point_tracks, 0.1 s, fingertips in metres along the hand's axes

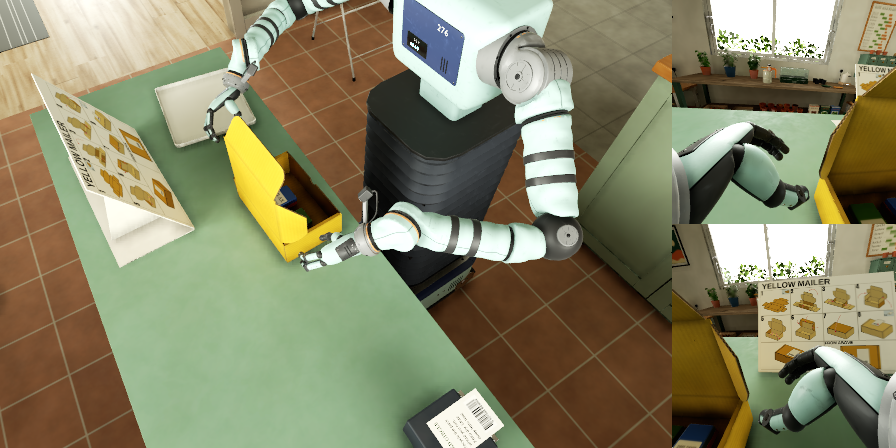R -264 -219 1139, 26 95 15, -94 29 -16, 46, tips 13 10 104, 17 68 105, 4 69 105. L -46 47 955, -55 -5 83, 67 -63 40, 46, tips 12 -10 104, 17 -69 105, 4 -69 105. Base. Camera 1775, -1 -56 -83
0: (212.7, 85.2, 1.122)
1: (240.6, 130.5, 1.145)
2: (214.3, 137.3, 1.134)
3 thumb: (0.013, 0.010, 0.104)
4 index: (0.017, 0.068, 0.105)
5 middle: (0.004, 0.069, 0.105)
10: (346.2, 251.9, 0.855)
11: (323.7, 235.7, 0.969)
12: (301.8, 256.5, 0.942)
13 thumb: (0.012, -0.010, 0.104)
14 index: (0.017, -0.069, 0.105)
15 middle: (0.004, -0.069, 0.105)
base: (0.000, 0.000, 0.000)

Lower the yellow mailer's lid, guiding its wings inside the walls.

0: (204.0, 82.0, 1.121)
1: (234.6, 125.5, 1.145)
2: (211.1, 133.5, 1.132)
3 thumb: (0.013, 0.012, 0.104)
4 index: (0.017, 0.066, 0.105)
5 middle: (0.004, 0.068, 0.105)
10: (344.6, 260.7, 0.838)
11: (325.4, 241.2, 0.952)
12: (302.7, 259.0, 0.930)
13 thumb: (0.012, -0.012, 0.104)
14 index: (0.017, -0.067, 0.105)
15 middle: (0.004, -0.068, 0.105)
